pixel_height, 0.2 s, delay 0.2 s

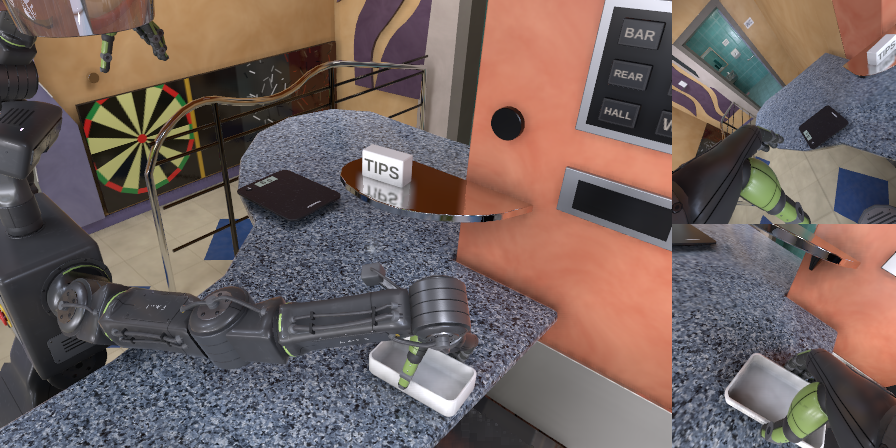R 116 606 563, -23 97 4, 60 11 79, 75, tips 17 1 125, 21 92 126, 4 92 125, -13 92 121, -28 91 109. L -390 257 1015, 0 100 0, -72 0 -70, 96, tips 15 12 123, 21 -106 124, 4 -106 125, -13 -107 122, -28 -104 102. Camera 637, -1 53 85, 100 2 0

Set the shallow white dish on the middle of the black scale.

R419357040500500500485t499525499i500487500m500494500r500495500l500497501 L134059380500500500500
